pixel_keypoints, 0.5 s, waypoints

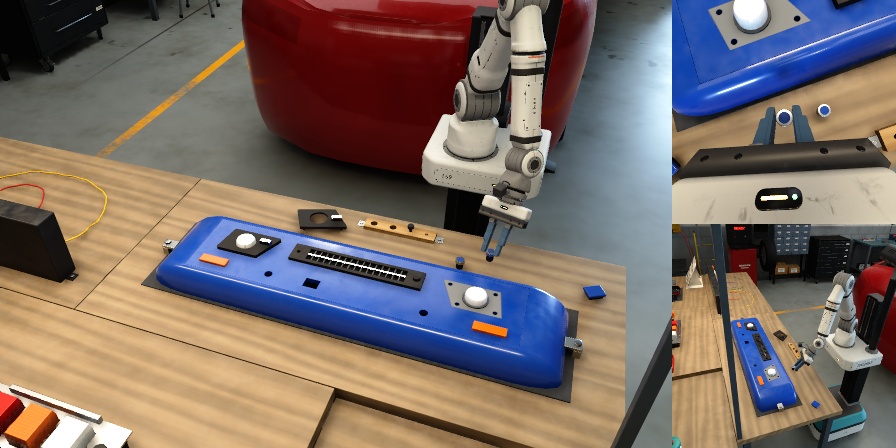R 379 61 1474, -31 94 17, -81 -35 47, 22. Base. Camera 1060, -2 -79 -62

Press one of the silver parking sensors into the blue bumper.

R644483428629560432618551430 B500500500
